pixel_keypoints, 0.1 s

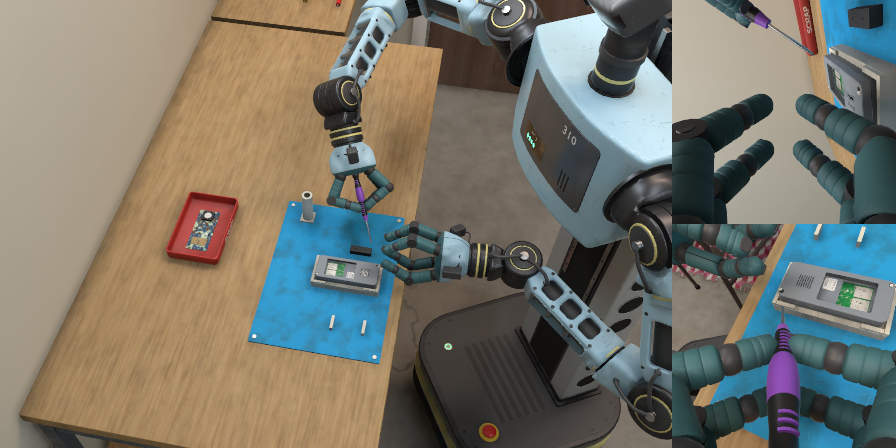R 52 -15 1365, 22 97 8, -97 22 -2, 3, tips 18 -10 107, 19 9 108, -19 5 109, -19 -5 109. L 95 47 1294, -99 -10 13, 0 81 59, 14, tips 19 15 131, 19 -15 131, -19 -15 131, -19 15 131. Base. Camera 1135, 0 -62 -79

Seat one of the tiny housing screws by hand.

R513391500532485500522488500t499510492i507485486m500483483r500517483 L622550502552549494554524509t500500500i500500500m500499500r500500500
